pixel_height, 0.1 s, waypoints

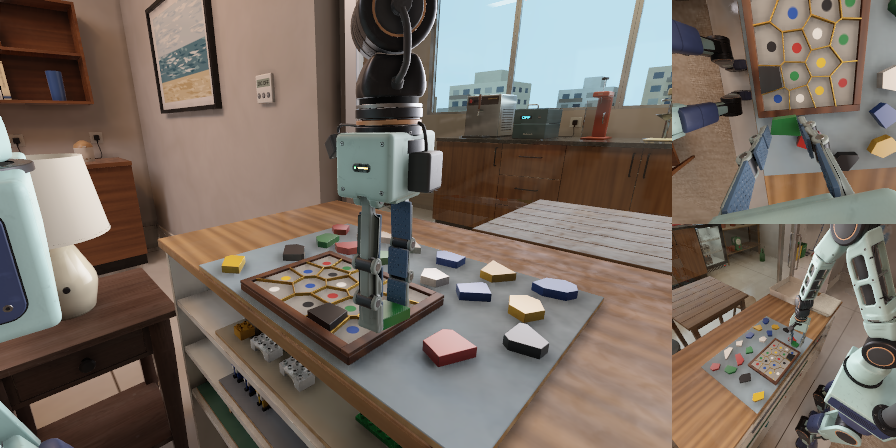R 52 193 349, 1 100 -1, 61 0 79, 48. Base. Camera 271, -1 29 96, 100 2 0

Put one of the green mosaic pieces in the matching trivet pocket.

R371276079501449501491 B500500500
